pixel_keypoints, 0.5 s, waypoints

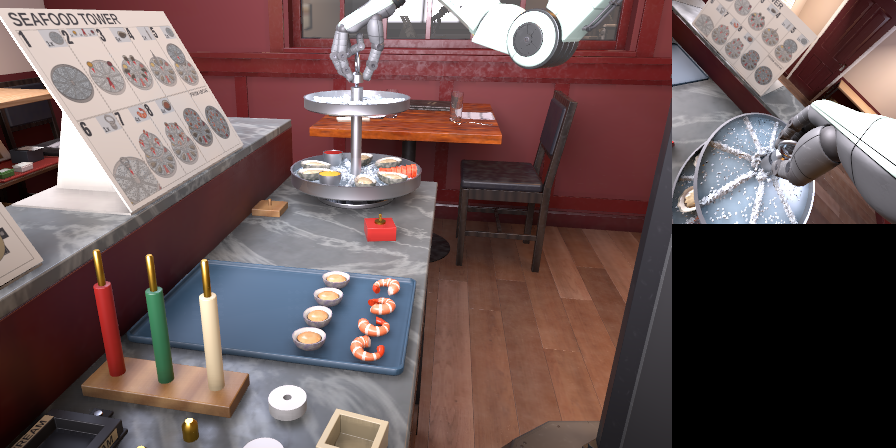R 50 -335 1183, 0 93 36, -100 1 -5, 18, tips 20 38 149, 31 75 150, 8 76 150, -14 52 68. Base. Camera 404, 0 -93 -36

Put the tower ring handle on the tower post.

R522189501527275501517275502t502516495i499493498m500491496r500500500 B500500500
